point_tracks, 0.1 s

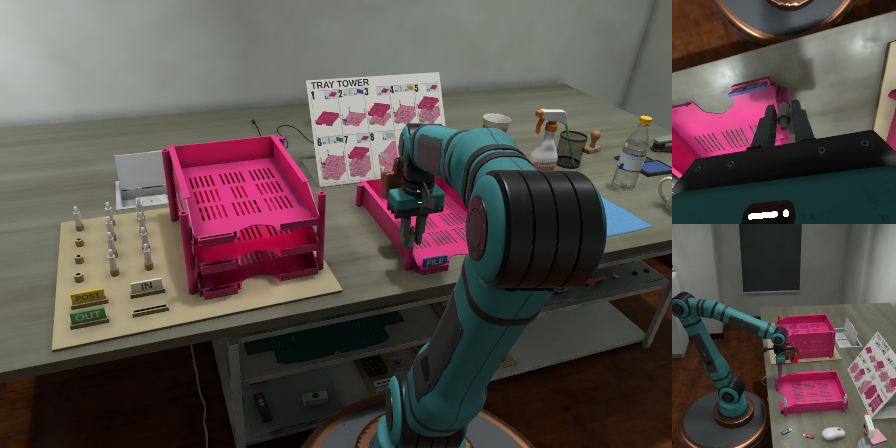R 165 34 1217, -4 85 52, -94 14 -30, 22. Camera 734, 4 -85 -52
0: (416.3, 190.0, 1.154)
1: (418.6, 236.9, 1.223)
2: (401.5, 239.8, 1.210)

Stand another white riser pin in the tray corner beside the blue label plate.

0: (416.1, 190.2, 1.155)
1: (422.6, 236.4, 1.227)
2: (396.9, 240.7, 1.208)
